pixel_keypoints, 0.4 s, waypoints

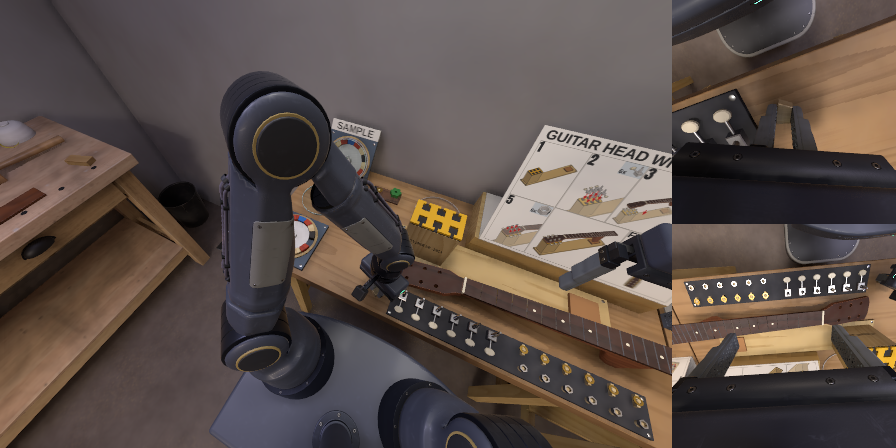R 382 102 326, 0 57 82, -90 -36 25, 110. L 111 175 646, 1 58 82, -63 -64 45, 17. Base. Camera 649, 0 -57 -82

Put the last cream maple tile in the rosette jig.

L546559471537584469542593481 B500500500
